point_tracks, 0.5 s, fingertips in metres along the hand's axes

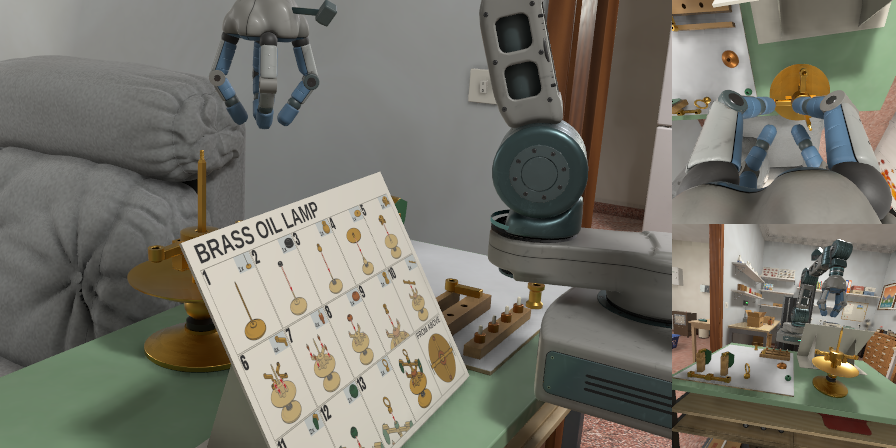R -97 -148 1134, -6 96 27, -98 -2 -17, 39, tips 0 -29 157, 29 0 158, 0 29 158, -29 0 157. Base. Camera 498, 4 -96 -26
0: (265.4, 18.2, 1.102)
1: (283.6, 111.9, 1.140)
2: (239.5, 110.2, 1.129)
3 thumb: (0.000, -0.029, 0.157)
4 index: (0.029, 0.000, 0.158)
5 middle: (0.000, 0.029, 0.158)
6 ring: (-0.029, 0.000, 0.157)
base: (0.000, 0.000, 0.000)

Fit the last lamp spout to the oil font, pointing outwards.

0: (353.0, 50.2, 1.181)
1: (368.5, 138.1, 1.207)
2: (328.2, 134.3, 1.220)
4 index: (0.028, 0.000, 0.158)
5 middle: (0.000, 0.028, 0.158)
